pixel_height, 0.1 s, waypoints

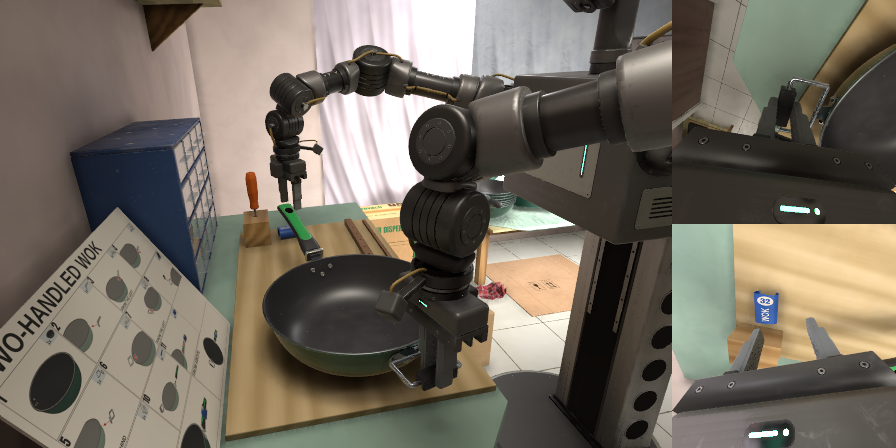R -139 344 1060, -2 100 5, 58 6 -82, 60. L 111 371 423, 0 100 0, -44 0 90, 19. Base. Camera 475, -2 36 93, 100 5 0

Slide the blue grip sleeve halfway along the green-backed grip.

R287208098495532499500 L435369103500501500481 B500500500
